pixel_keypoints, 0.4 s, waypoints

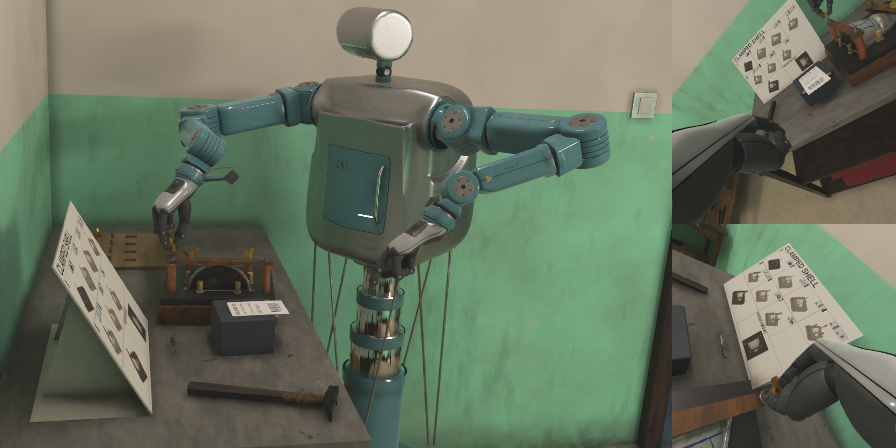R -349 41 1820, -6 96 26, -65 16 -74, 4, tips 16 33 124, 16 59 125, 6 45 63. L 132 123 1690, -6 96 26, 87 -8 49, 0, tips 33 -78 95, 29 -110 121, 5 -40 64. Base. Camera 1535, 6 -96 -26

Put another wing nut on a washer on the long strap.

R336450501339531500332533502t501510497i502491497m500500500 Lt500500500i500500500m500500500
